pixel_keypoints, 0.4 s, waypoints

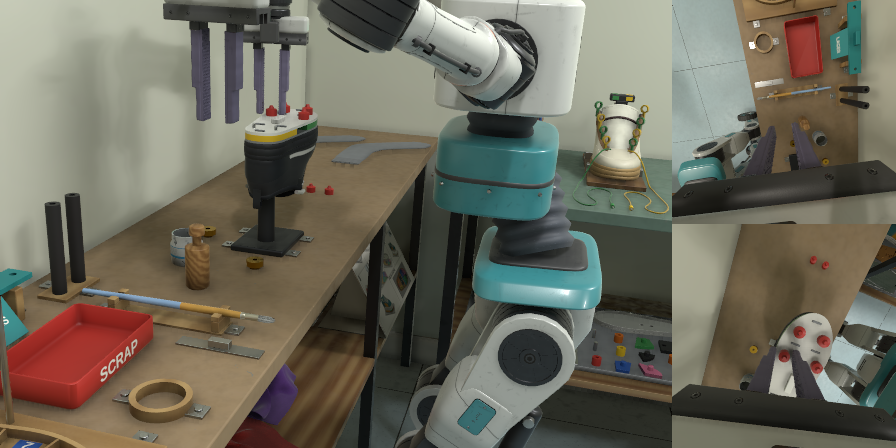R -121 -219 1398, -4 95 32, 100 6 -4, 30. L -159 -150 1003, -4 94 33, -96 -13 25, 30. Base. Camera 485, 4 -95 -32

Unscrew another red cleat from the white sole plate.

R436227500430325500440325501 B500500500
